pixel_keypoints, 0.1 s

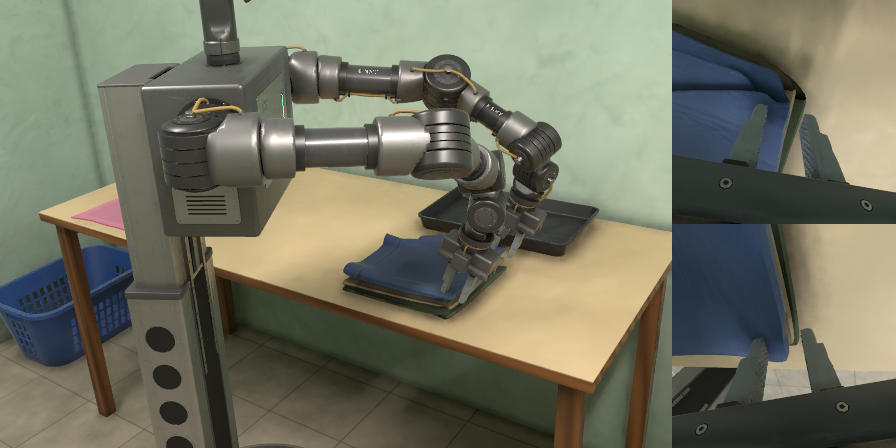R 245 139 1503, -20 81 55, 78 47 -41, 32. L 385 55 1676, -20 81 55, 78 47 -41, 32. Base. Camera 797, -6 -92 -39

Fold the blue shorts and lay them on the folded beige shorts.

R635530498608591498633611495 L684469499680544496657527499 B500500500
